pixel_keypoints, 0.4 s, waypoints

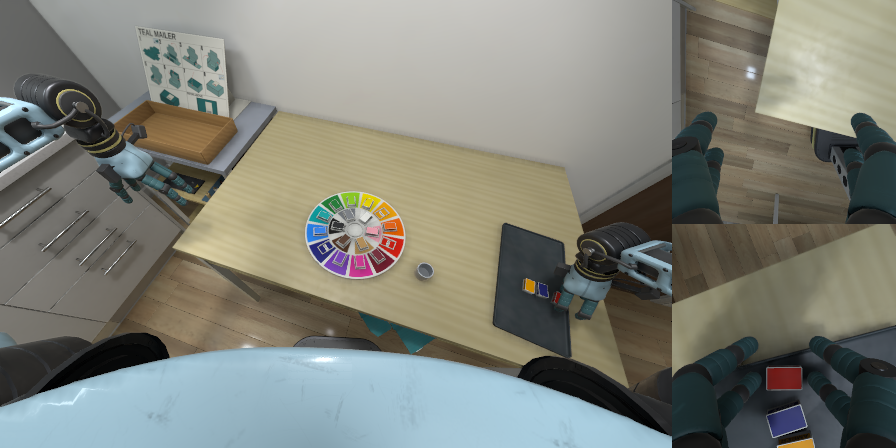R 590 193 560, 33 71 63, -64 66 -41, 43, tips 19 -30 131, 19 30 131, -19 30 131, -19 -30 131. L -423 -72 532, 0 53 85, 100 4 -3, 112, tips 19 66 131, 19 -66 131, -19 -66 131, -19 66 131. Base. Camera 611, 0 -52 -85

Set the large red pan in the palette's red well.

R751574504735601501730628507t500505500i500495500m500495500r500505500 L280394500 B500500500
